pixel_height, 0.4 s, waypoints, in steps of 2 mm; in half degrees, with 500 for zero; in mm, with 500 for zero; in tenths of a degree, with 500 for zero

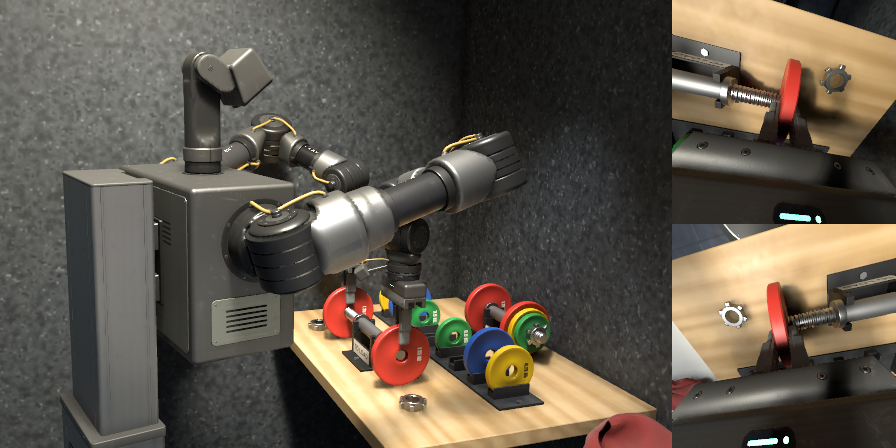R 140 481 1373, 0 100 0, -34 0 94, 15. L 39 483 1647, 0 100 0, -34 0 94, 15. Base. Camera 1436, 0 18 98, 100 -2 0

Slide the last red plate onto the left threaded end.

R390326480500500500485 L355300479500500500485
